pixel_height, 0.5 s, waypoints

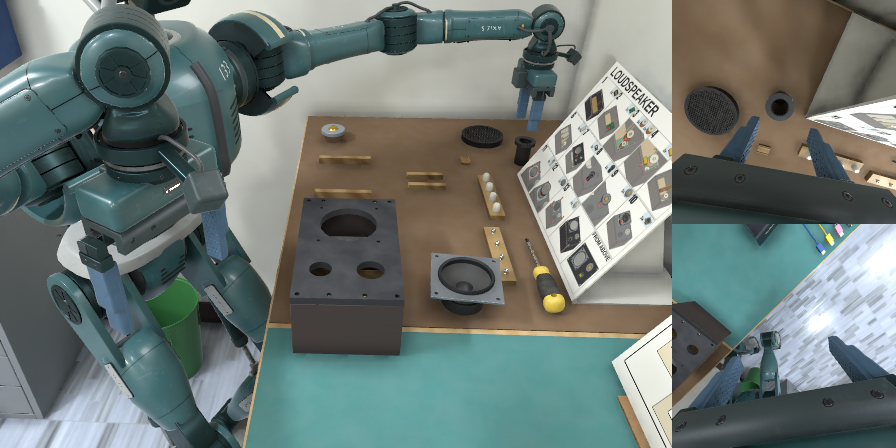R -151 347 410, 0 100 0, -53 0 -85, 110. L 422 541 1186, -1 100 -1, 7 -1 -100, 62. Base. Camera 656, 0 57 82, 100 0 0

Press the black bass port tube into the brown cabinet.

R171279309 L529117114501500499500
